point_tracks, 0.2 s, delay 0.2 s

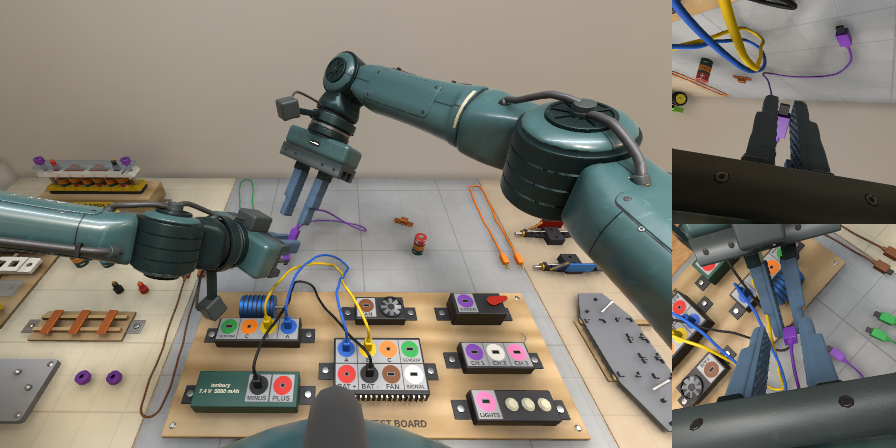R -60 -18 509, -39 91 15, -79 -41 45, 26. L -78 31 528, 47 5 88, -79 -42 45, 12. Base. Head 0 43. Camera 1295, 0 -73 -68
0: (325.7, 137.8, 0.491)
1: (307.1, 217.6, 0.499)
2: (285.1, 205.7, 0.519)
10: (230.3, 242.3, 0.422)
11: (279.3, 238.0, 0.535)
12: (293.8, 246.9, 0.521)
base: (0.000, 0.000, 0.000)
head: (0.000, 0.752)

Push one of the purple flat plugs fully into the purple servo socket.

0: (324.6, 157.4, 0.514)
1: (306.8, 233.4, 0.521)
2: (285.8, 221.5, 0.542)
10: (230.5, 242.3, 0.422)
11: (282.0, 239.7, 0.533)
12: (291.1, 245.2, 0.524)
